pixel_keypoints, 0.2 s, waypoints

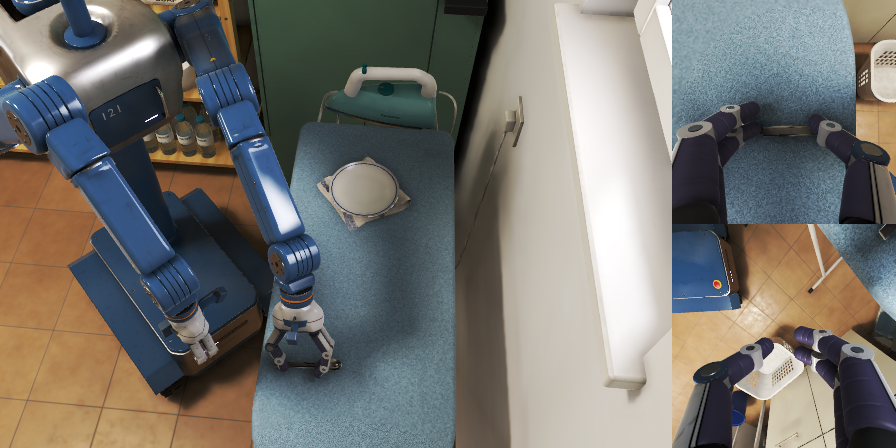R -262 225 1217, 0 57 82, 63 64 -44, 20, tips 0 -19 145, 12 18 146, -12 18 147. L -66 267 1227, 3 89 45, -99 -4 13, 49, tips 0 34 146, 12 -33 147, -12 -33 146. Camera 2063, 0 -57 -82

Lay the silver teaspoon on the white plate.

R348634500354665501368691499t500499500i500499500m500500500 L463621505447694511486697511t500502500i500500500m500500500
